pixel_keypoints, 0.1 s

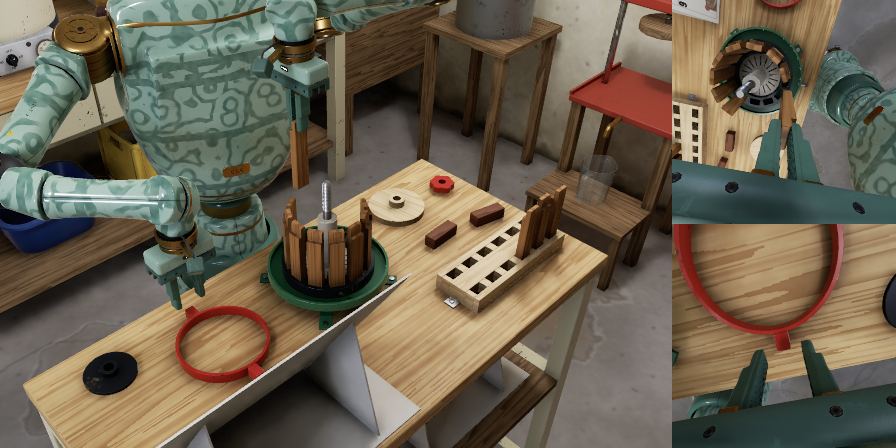R -262 127 1244, 1 79 61, -73 42 -54, 38. L -64 -175 1201, 1 79 61, -68 -44 58, 9. Base. Camera 921, -1 -79 -61

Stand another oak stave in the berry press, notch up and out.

R343527500 L459256505458351502466357507 B500500500
